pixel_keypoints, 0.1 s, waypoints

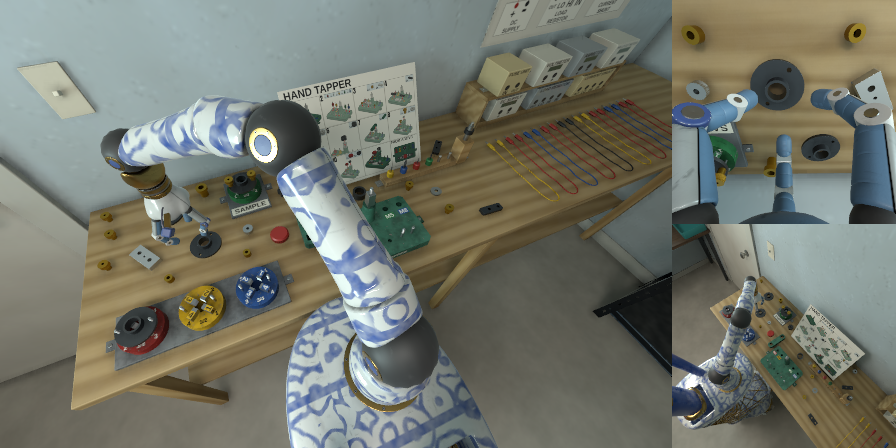R -366 13 705, 0 57 82, -99 -13 8, 59, tips 0 -38 147, 33 19 147, -32 19 147. Base. Head -22 55. Camera 676, 0 -57 -82

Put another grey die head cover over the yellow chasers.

R336464536374513528343503534t500500500i500500500m500500500 B500500500 E501500
